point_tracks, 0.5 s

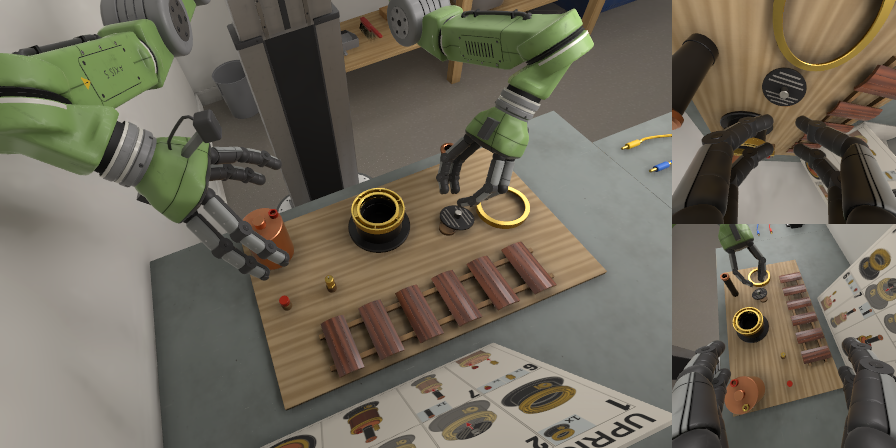R -87 -14 467, 71 33 62, 14 80 -58, 126, tips 18 -74 147, 18 74 147, -18 74 147, -18 -74 147. L 217 -54 654, -37 79 49, 57 61 -56, 24, tips 18 20 146, 18 -20 147, -18 -20 147, -18 20 147. Base. Camera 620, -13 -57 -81
0: (170.8, 172.4, 0.392)
1: (263.6, 169.9, 0.510)
2: (267.7, 262.4, 0.425)
3: (0.018, -0.074, 0.147)
4: (0.018, 0.074, 0.147)
5: (-0.018, 0.074, 0.147)
6: (-0.018, -0.074, 0.147)
10: (499.3, 129.5, 0.596)
11: (468.9, 199.4, 0.642)
12: (450.0, 185.4, 0.666)
13: (0.018, 0.020, 0.146)
14: (0.018, -0.020, 0.147)
15: (-0.018, -0.020, 0.147)
16: (-0.018, 0.020, 0.147)
base: (0.000, 0.000, 0.000)

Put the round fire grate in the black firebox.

0: (170.1, 172.6, 0.393)
1: (263.0, 170.0, 0.510)
2: (267.0, 262.5, 0.425)
10: (502.4, 128.6, 0.598)
11: (471.8, 198.5, 0.643)
12: (452.8, 184.5, 0.668)
14: (0.018, -0.019, 0.147)
